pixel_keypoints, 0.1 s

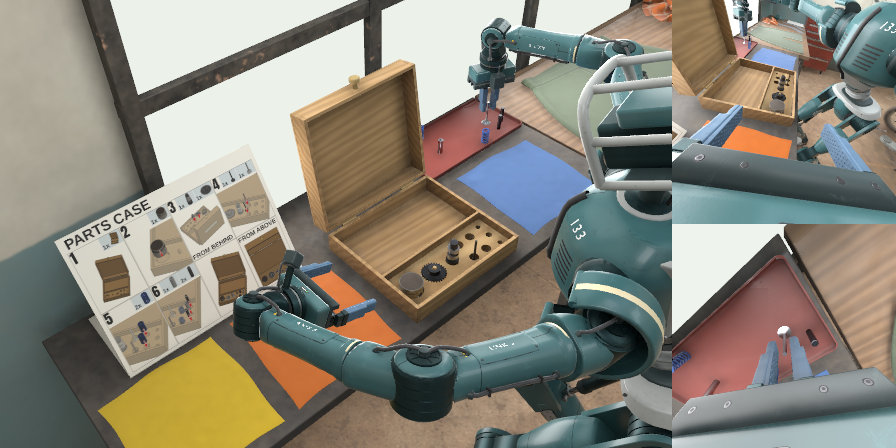R 403 -315 1810, 5 72 69, 96 -23 17, 18. L 19 112 1219, 72 -17 67, 65 51 -57, 110. Base. Camera 1907, -5 -72 -69

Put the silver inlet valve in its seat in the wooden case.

R654262500646322501653320499 B500500500
